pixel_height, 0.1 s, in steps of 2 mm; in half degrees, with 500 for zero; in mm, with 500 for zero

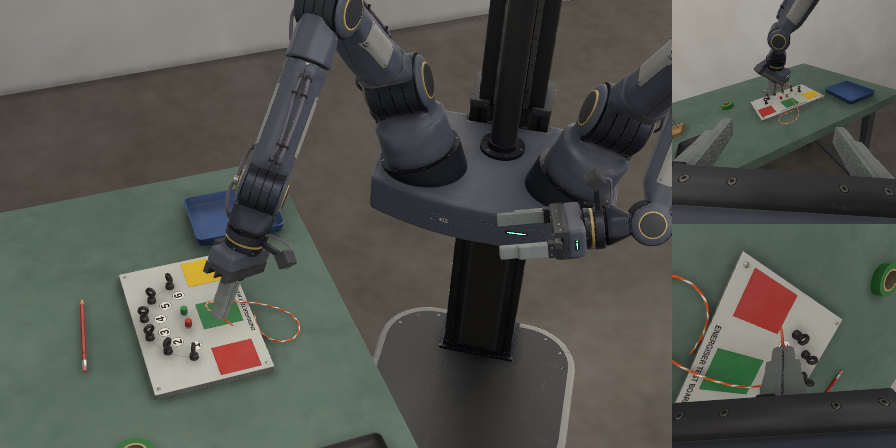R -168 1298 1317, -32 90 -31, -50 -43 -75, 0. L 291 1159 1353, -98 18 6, 10 25 96, 110. Camera 2233, 1 64 76, 100 -2 0

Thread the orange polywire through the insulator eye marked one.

R197314467513479516499 L505234537500500500500
